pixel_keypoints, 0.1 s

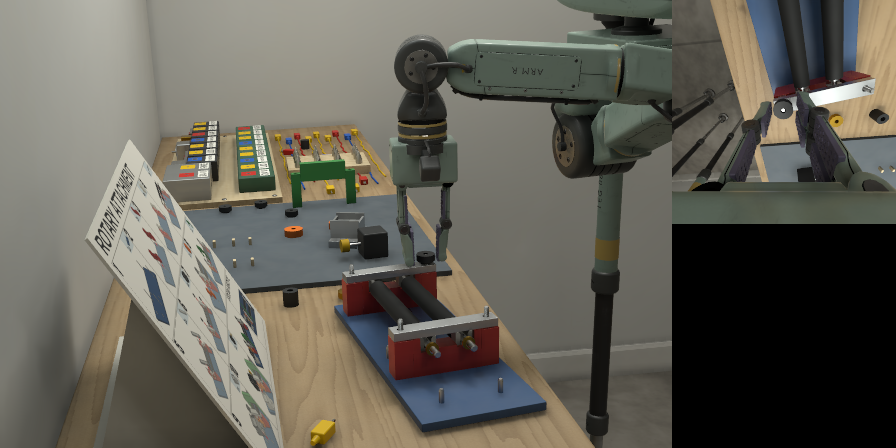R 119 31 1247, 5 96 29, -100 5 -1, 31. Base. Camera 483, -5 -96 -29

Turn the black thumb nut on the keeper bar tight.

R585403500603528509571539491
